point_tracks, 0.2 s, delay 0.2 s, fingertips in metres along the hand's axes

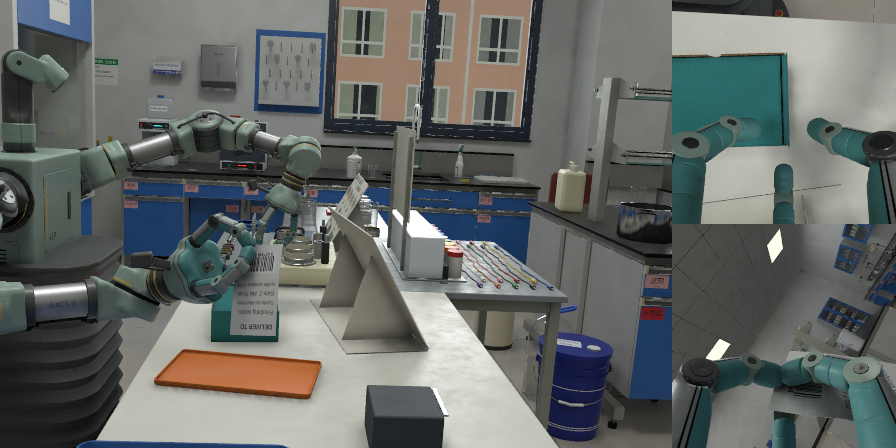R -102 31 870, 80 -30 -52, 39 92 8, 0, tips 0 -9 131, 7 1 132, -6 4 133. L -177 41 1726, -42 90 12, -54 -36 76, 46, tips 0 31 147, 27 -15 146, -26 -16 147. Base. Camera 1389, 5 -98 -17
0: (190.9, 271.9, 0.932)
1: (252.3, 240.0, 0.869)
2: (258.6, 254.3, 0.870)
3 thumb: (0.000, -0.009, 0.131)
4 index: (0.007, 0.001, 0.132)
5 middle: (-0.006, 0.004, 0.133)
10: (284.8, 196.5, 1.711)
11: (259.5, 234.3, 1.751)
12: (271.3, 244.0, 1.701)
13 thumb: (0.000, 0.031, 0.147)
14 index: (0.027, -0.015, 0.146)
15 middle: (-0.026, -0.016, 0.147)
base: (0.000, 0.000, 0.000)

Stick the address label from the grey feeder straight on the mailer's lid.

0: (225.7, 256.0, 1.016)
1: (286.0, 207.9, 0.987)
2: (294.1, 218.8, 0.991)
3 thumb: (0.000, -0.004, 0.129)
4 index: (-0.002, -0.001, 0.126)
5 middle: (0.002, -0.004, 0.126)
10: (284.8, 196.5, 1.711)
11: (259.4, 234.3, 1.751)
12: (271.3, 244.1, 1.701)
14 index: (0.027, -0.015, 0.147)
15 middle: (-0.027, -0.016, 0.147)
